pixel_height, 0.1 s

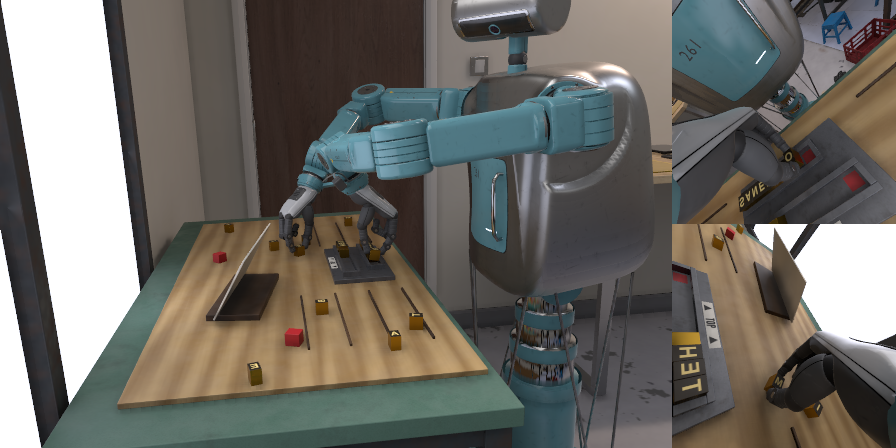R -104 366 1297, 0 100 0, -73 0 -68, 12, tips 16 27 124, 16 64 126, 6 43 74. L 70 346 1177, -15 99 -1, -98 -15 -14, 8, tips 15 -31 124, 15 -63 125, 7 -45 62. Base. Camera 401, -1 24 97, 100 4 0

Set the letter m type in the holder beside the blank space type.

R297244034500500500494t499504500i500494500m500500499 L373248052501500493492t501488497i502511496m500500500 B500500500
